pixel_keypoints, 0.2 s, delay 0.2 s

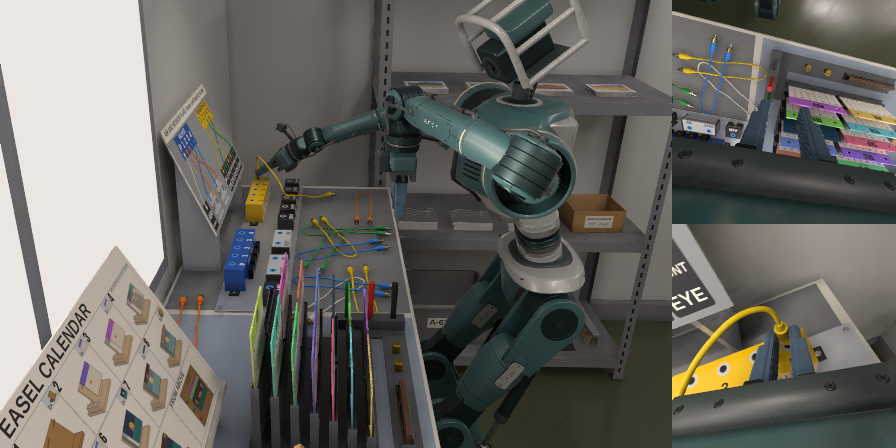R -238 -168 2095, -83 42 37, 19 -41 89, 14. L 124 -34 1314, -2 91 41, -1 41 -91, 32. Base. Camera 807, 2 -91 -41

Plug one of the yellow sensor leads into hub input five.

R454394501423423504425419500 L564386501561480501559465501 B500500500
